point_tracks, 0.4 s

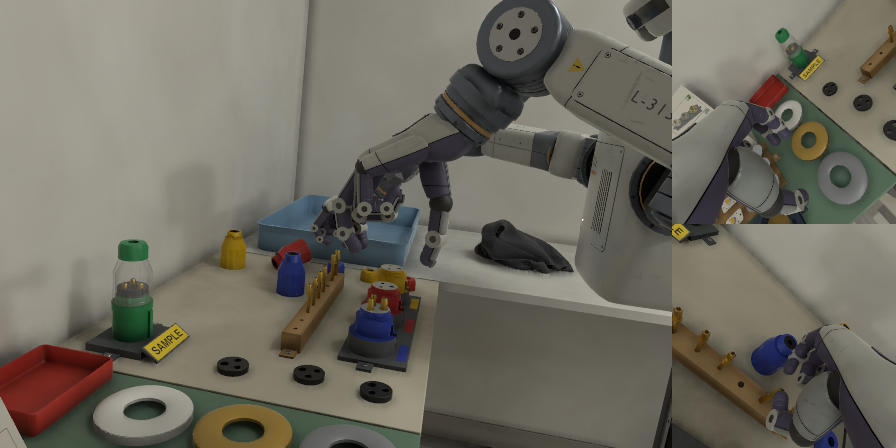R 0 48 1121, -15 97 21, -99 -16 3, 10, tips 17 29 107, 18 65 108, 6 43 74, -10 40 66, -22 40 59. L 57 21 568, -9 97 22, 89 18 -41, 60, tips 15 -9 125, 24 -84 126, 6 -84 126, -10 -40 66, -22 -39 59. Camera 1171, 9 -97 -21
0: (344.3, 188.3, 1.095)
1: (342.6, 248.4, 1.120)
2: (327.6, 245.9, 1.121)
3: (0.017, 0.029, 0.107)
4: (0.018, 0.065, 0.108)
5: (0.006, 0.043, 0.074)
6: (-0.010, 0.040, 0.066)
7: (-0.022, 0.040, 0.059)
10: (405.9, 124.2, 0.542)
11: (429.6, 252.0, 0.551)
12: (355.9, 236.8, 0.584)
13: (0.015, -0.009, 0.125)
14: (0.024, -0.084, 0.126)
15: (0.006, -0.084, 0.126)
16: (-0.010, -0.040, 0.066)
17: (-0.022, -0.039, 0.059)

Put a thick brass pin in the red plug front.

0: (342.0, 193.0, 1.112)
1: (340.3, 252.1, 1.137)
2: (325.6, 249.8, 1.137)
4: (0.018, 0.065, 0.107)
5: (0.006, 0.044, 0.074)
7: (-0.021, 0.040, 0.059)
10: (405.6, 124.3, 0.541)
11: (429.3, 252.2, 0.551)
12: (355.7, 237.0, 0.584)
13: (0.015, -0.010, 0.125)
14: (0.023, -0.084, 0.125)
